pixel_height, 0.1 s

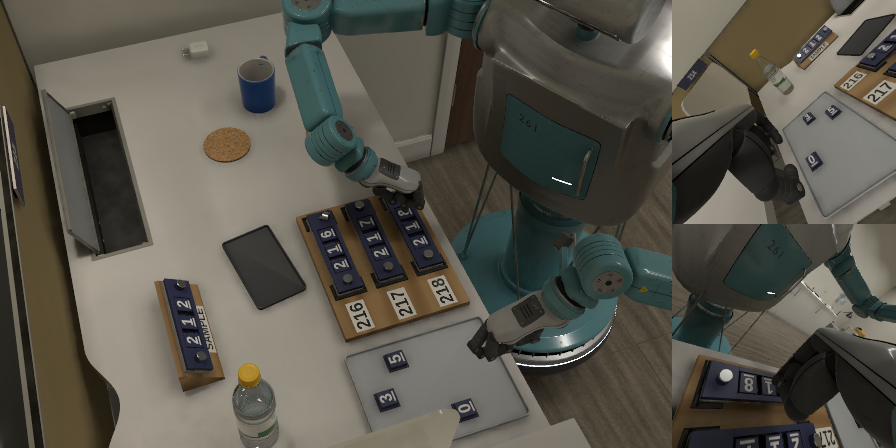R 132 1153 939, 18 98 -2, 97 -18 -18, 0, tips 21 44 80, 18 46 124, 6 44 75. L 256 1070 592, 0 100 0, 94 0 33, 22, tips 16 -21 107, 16 -73 108, 7 -44 74. Base. Camera 1228, 0 79 62, 100 0 0

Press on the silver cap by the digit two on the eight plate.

R418229078499501501500t500500500i500502500m500500500 L501349157t500500500i500501500m500500499
